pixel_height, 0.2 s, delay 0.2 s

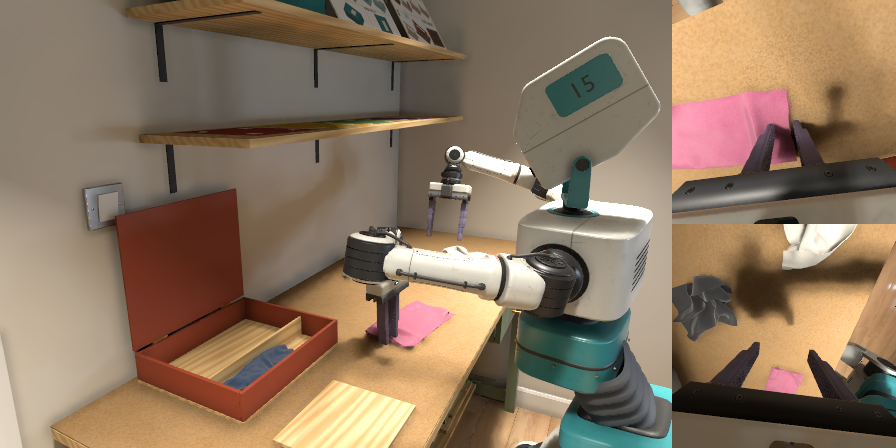R 351 425 1519, -12 97 -21, 87 0 -50, 89. L 130 583 1129, 3 100 4, -61 5 -79, 35. Base. Camera 596, 0 25 97, 100 1 0

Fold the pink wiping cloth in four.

R443234171 L388335010501500498492 B500500500
